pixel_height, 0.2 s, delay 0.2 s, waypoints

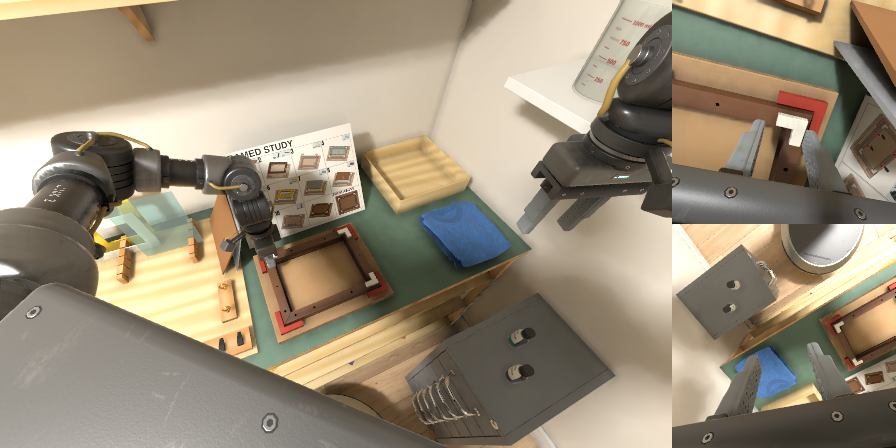R 296 307 243, 0 100 0, -100 0 -8, 50. L -191 687 418, 0 100 0, -40 0 92, 42. Base. Head 20 52. Camera 768, 0 79 62, 100 0 0

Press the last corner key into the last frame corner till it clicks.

R547221462500500500500 L246277095500500501510 B500500500 E500500
